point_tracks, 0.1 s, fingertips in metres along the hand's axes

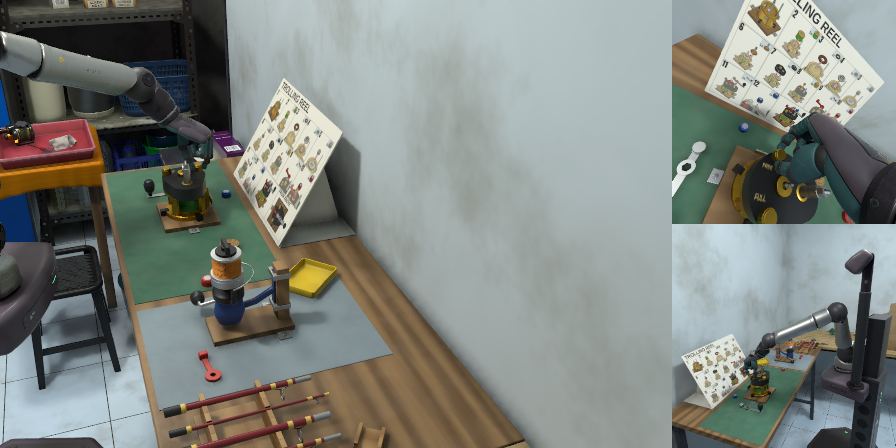R -333 -143 1634, -2 88 48, 98 -8 19, 4, tips 12 33 125, 19 61 126, 6 44 70, -10 41 63, -21 40 57. Base. Camera 794, 3 -88 -48
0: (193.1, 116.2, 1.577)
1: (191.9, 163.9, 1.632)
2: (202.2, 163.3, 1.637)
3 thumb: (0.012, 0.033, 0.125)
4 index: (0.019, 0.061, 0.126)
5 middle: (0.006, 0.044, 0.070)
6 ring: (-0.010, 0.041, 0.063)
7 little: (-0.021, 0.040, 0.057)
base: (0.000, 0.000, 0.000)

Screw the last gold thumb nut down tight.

0: (192.9, 116.2, 1.577)
1: (192.6, 163.8, 1.633)
2: (201.0, 163.3, 1.636)
3 thumb: (0.019, 0.046, 0.121)
4 index: (0.018, 0.048, 0.122)
5 middle: (0.006, 0.043, 0.070)
